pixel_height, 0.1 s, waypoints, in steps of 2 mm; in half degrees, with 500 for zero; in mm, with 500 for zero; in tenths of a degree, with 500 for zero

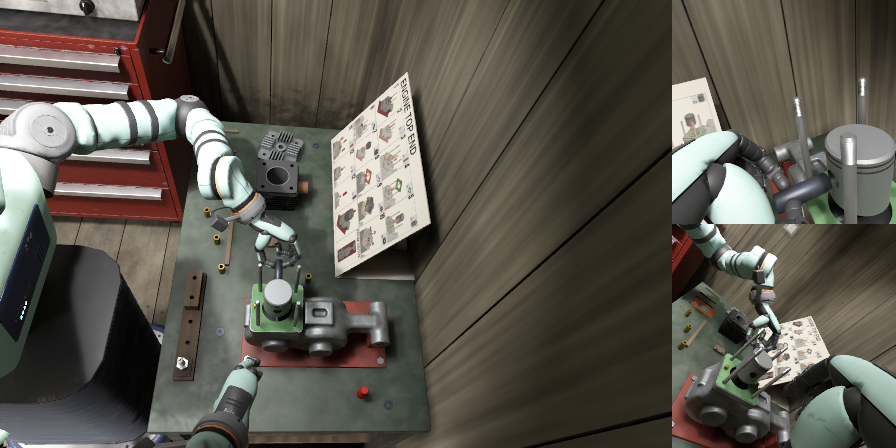R -39 716 146, 7 98 20, 35 -21 91, 49, tips 12 -3 105, 13 82 105, 6 37 62. L 1 825 396, 9 82 -56, -100 7 -5, 4, tips 16 -26 91, 16 -48 92, 6 -37 56. Base. Camera 1797, 11 85 52, 99 -13 0

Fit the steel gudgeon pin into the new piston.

R242390540500500500499t500500500i500500500m500500501 L279270486502501500496t500497499i501504498m500500499 B500500500
